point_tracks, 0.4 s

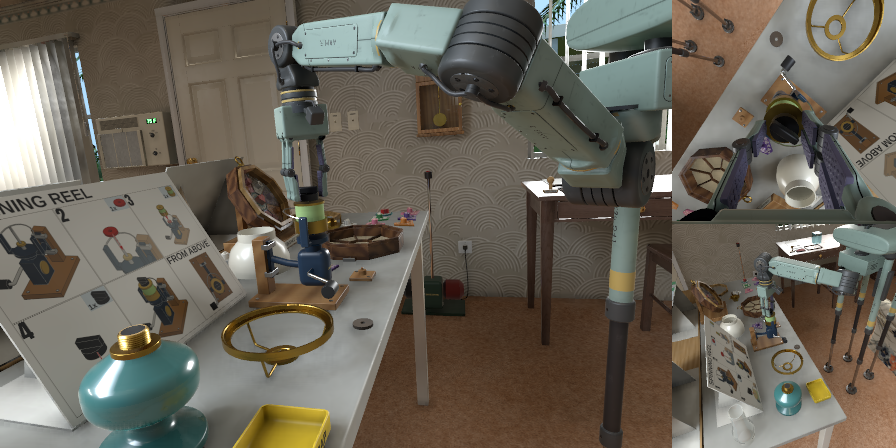R -51 -65 783, 9 98 20, -92 16 -37, 45. Camera 306, -8 -98 -20
0: (300.4, 120.9, 0.760)
1: (323.3, 185.5, 0.796)
2: (290.3, 190.0, 0.771)

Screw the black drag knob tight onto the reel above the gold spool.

0: (300.7, 120.9, 0.760)
1: (320.4, 186.6, 0.782)
2: (294.1, 188.7, 0.785)
